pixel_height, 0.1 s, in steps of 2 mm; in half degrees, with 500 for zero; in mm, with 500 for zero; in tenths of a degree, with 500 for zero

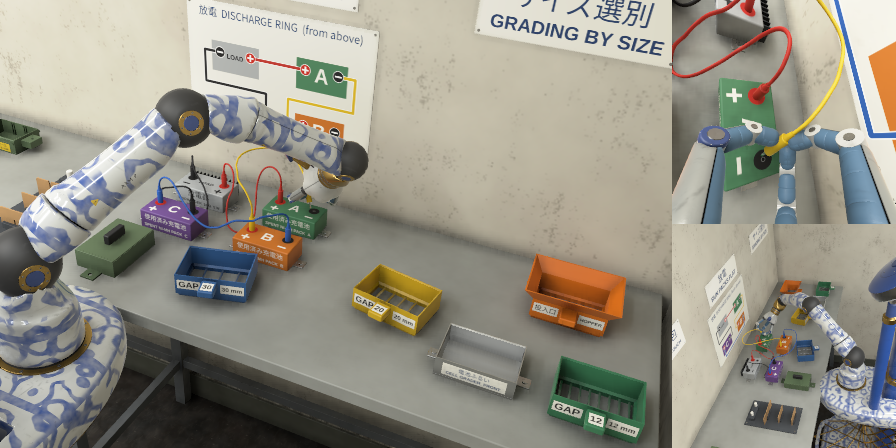R -16 761 1310, -30 68 67, 81 -18 55, 8, tips 0 -15 132, 8 8 131, -5 7 131. Base. Camera 1690, 3 54 84, 100 -6 0

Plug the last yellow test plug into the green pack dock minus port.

R307191465500500500493t500510494i492492494m506492493 B500500500
